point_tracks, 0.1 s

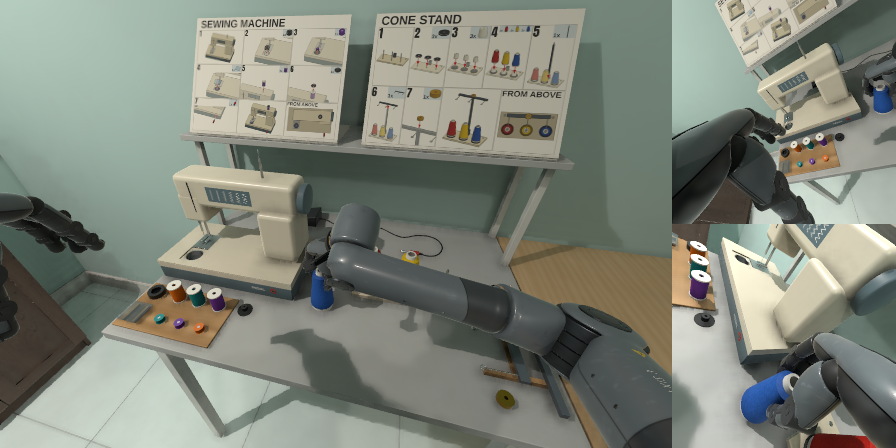R -34 125 604, 1 83 56, -52 -47 71, 35, tips 17 19 123, 26 72 124, 6 70 124, -13 40 64. L -315 59 286, 4 79 61, 13 60 -79, 96, tips 17 13 122, 29 -106 123, 6 -107 125, -18 -107 121. Base. Head -3 34. Camera 527, 0 -83 -56
0: (318.3, 235.5, 0.537)
1: (326.4, 284.6, 0.584)
2: (315.0, 269.8, 0.623)
3: (0.017, 0.019, 0.123)
4: (0.026, 0.072, 0.124)
5: (0.006, 0.070, 0.124)
6: (-0.013, 0.040, 0.064)
10: (-55.1, 178.8, 0.213)
11: (1.6, 324.5, 0.240)
12: (82.4, 242.2, 0.332)
13: (0.017, 0.013, 0.122)
14: (0.029, -0.106, 0.123)
15: (0.006, -0.107, 0.125)
16: (-0.018, -0.107, 0.121)
base: (0.000, 0.000, 0.000)
head: (-0.054, 0.593)

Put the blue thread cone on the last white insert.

0: (318.2, 233.9, 0.533)
1: (324.7, 281.3, 0.586)
2: (316.3, 270.4, 0.615)
3: (0.018, 0.039, 0.119)
4: (0.025, 0.060, 0.122)
5: (0.006, 0.062, 0.121)
6: (-0.013, 0.040, 0.061)
